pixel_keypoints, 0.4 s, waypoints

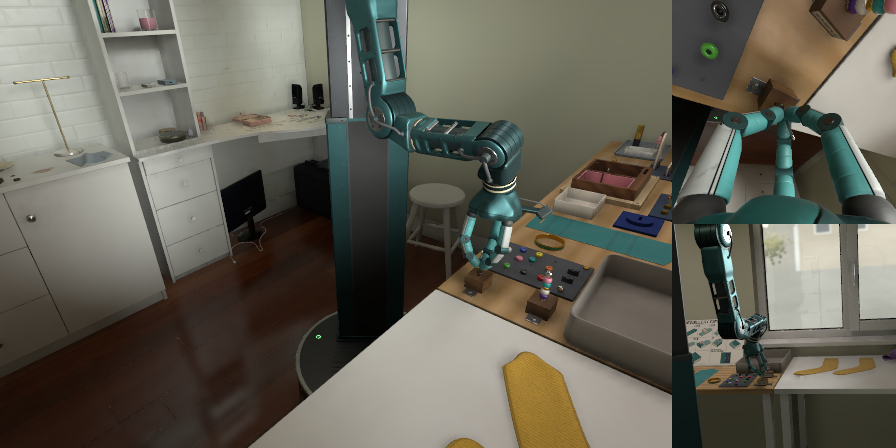R 295 75 792, -14 96 25, -65 10 -75, 1, tips 0 -9 151, 8 4 152, -7 4 152. Base. Camera 501, -5 -89 -45

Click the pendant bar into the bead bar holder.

R651476474644555498641559506t500501499i496497498m505497497 B500500500
